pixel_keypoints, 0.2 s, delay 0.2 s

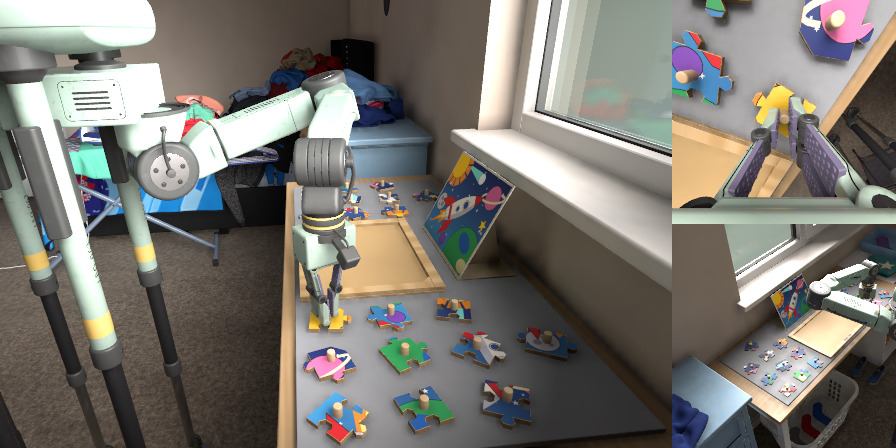R -15 137 716, 2 91 41, -87 22 -45, 10. Base. Camera 452, -3 -91 -41

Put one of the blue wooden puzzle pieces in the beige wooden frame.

R487523499497618497483626500 B500500500
